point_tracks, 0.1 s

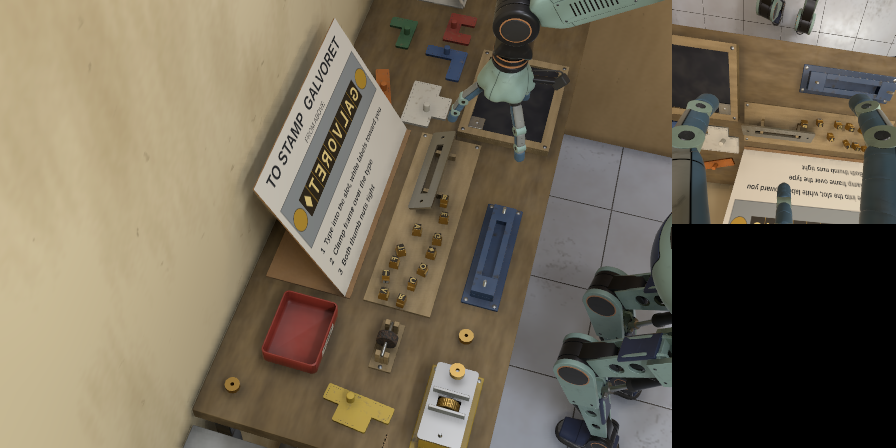R 290 -183 1620, 3 57 82, -65 64 -42, 142, tips 0 -82 147, 71 41 147, -71 41 147. Base. Camera 1422, -2 -58 -81
0: (506.5, 72.6, 1.521)
1: (523.6, 93.7, 1.654)
2: (471.4, 147.6, 1.586)
3: (0.000, -0.082, 0.147)
4: (0.071, 0.041, 0.147)
5: (-0.071, 0.041, 0.147)
base: (0.000, 0.000, 0.000)

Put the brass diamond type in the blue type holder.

0: (490.4, 104.1, 1.505)
1: (511.3, 125.0, 1.636)
2: (452.7, 176.9, 1.572)
